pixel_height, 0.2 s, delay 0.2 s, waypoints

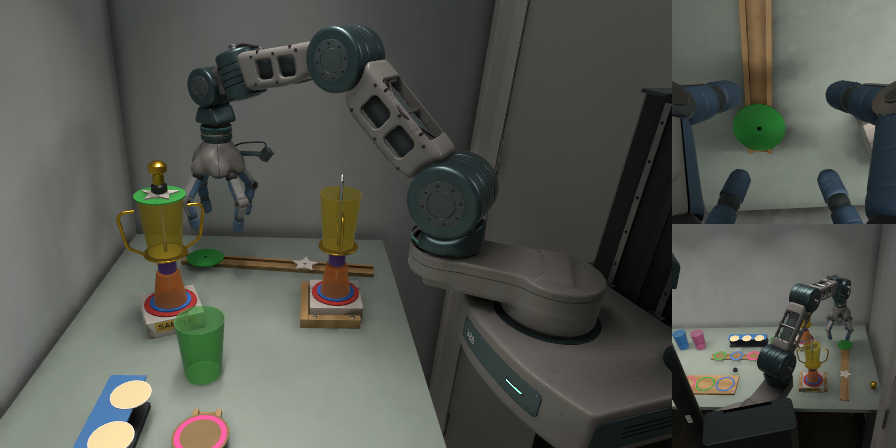R -216 416 932, 1 100 0, -72 1 -69, 98, tips 0 -59 157, 58 0 158, 0 59 158, -58 0 157. Base. Camera 553, 2 41 91, 100 -5 0

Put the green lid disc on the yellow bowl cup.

R204234069501501502501t500499500i501500500m500501500r499500500
